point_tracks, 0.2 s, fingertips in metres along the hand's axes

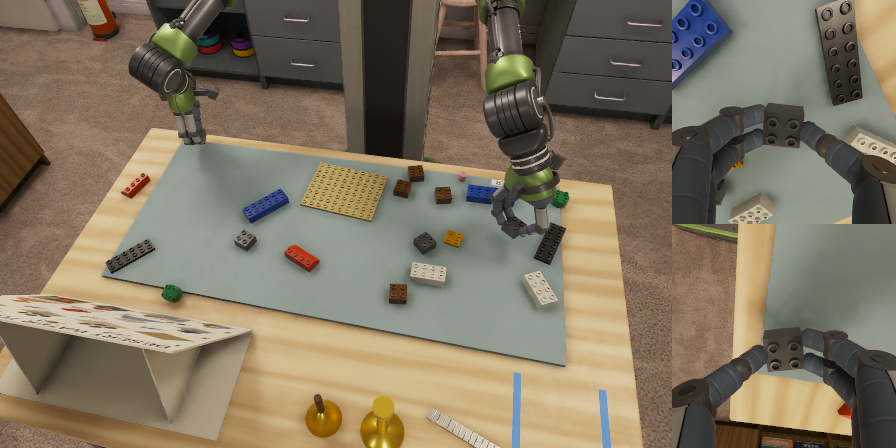R -325 -214 1135, 7 60 80, 3 80 -60, 26, tips 0 -21 145, 12 21 147, -12 21 147. L 337 -1 913, 7 60 79, 57 63 -53, 25, tips 0 20 144, 12 -22 147, -12 -22 147. Base. Camera 816, -6 -60 -80
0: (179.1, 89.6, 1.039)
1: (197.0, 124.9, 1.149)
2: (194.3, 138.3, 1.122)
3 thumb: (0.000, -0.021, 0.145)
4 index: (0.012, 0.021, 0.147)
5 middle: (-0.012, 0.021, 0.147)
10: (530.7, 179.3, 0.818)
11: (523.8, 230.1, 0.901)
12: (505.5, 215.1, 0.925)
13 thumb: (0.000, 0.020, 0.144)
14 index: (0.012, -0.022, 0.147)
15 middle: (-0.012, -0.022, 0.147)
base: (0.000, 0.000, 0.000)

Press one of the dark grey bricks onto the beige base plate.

0: (191.0, 85.2, 1.016)
1: (206.9, 124.0, 1.121)
2: (206.9, 132.8, 1.103)
3 thumb: (0.000, 0.010, 0.127)
4 index: (0.012, -0.006, 0.135)
5 middle: (-0.012, -0.006, 0.135)
10: (531.4, 177.3, 0.813)
11: (521.3, 225.9, 0.901)
12: (509.0, 215.9, 0.917)
13 thumb: (0.000, -0.011, 0.129)
14 index: (0.012, 0.006, 0.135)
15 middle: (-0.012, 0.006, 0.135)
